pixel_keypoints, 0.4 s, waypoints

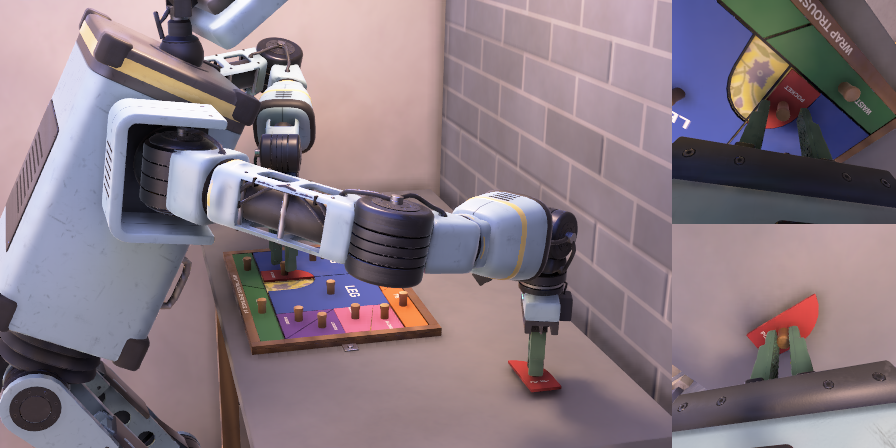R 295 207 1433, 0 95 32, 13 -32 94, 14. L -98 69 1808, 1 94 33, -63 -25 74, 34. Base. Camera 696, 0 -95 -33

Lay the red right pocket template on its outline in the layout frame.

R669536517664651521664643512 L447419528441504527458514528 B500500500
